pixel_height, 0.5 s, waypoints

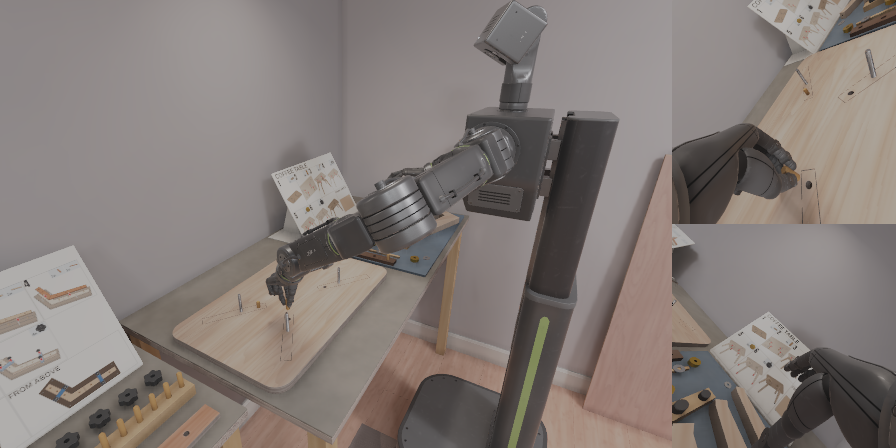R 234 416 1302, -50 85 12, -83 -52 20, 81, tips 13 -10 103, 18 89 104, 3 90 105, -11 90 102, -24 88 86. L -127 534 757, 0 100 0, 55 0 -83, 1, tips 13 -33 104, 20 -47 106, 5 -47 105, -8 -36 47, -19 -35 43. Base. Camera 605, 0 39 92, 100 1 0

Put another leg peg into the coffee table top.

R398189189500500500500i500500500m500500500r500500500 L287306057499500500499t501492497i499506498m501504498r500500500l500500500 B500500500
